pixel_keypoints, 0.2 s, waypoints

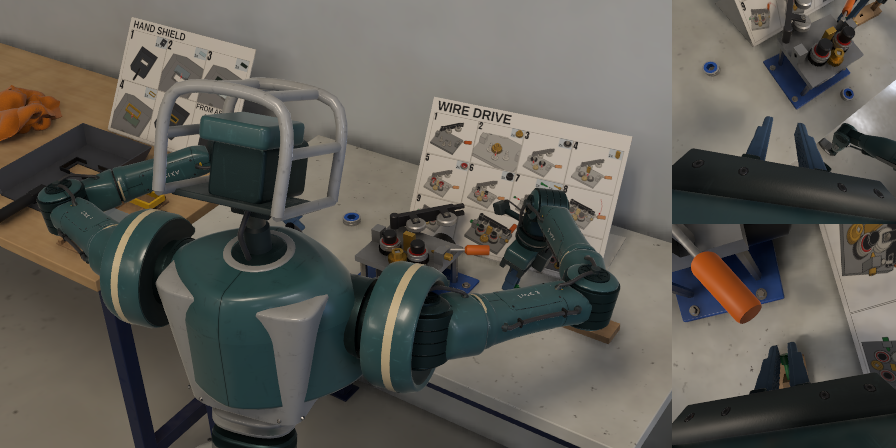R 338 114 2001, -20 70 69, 59 -48 65, 12. L -77 -7 2018, 62 61 50, 14 54 -83, 32. Base. Camera 1268, -6 -83 -56

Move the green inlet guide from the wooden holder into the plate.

R686519503664586506669578502 L419436500 B499500500
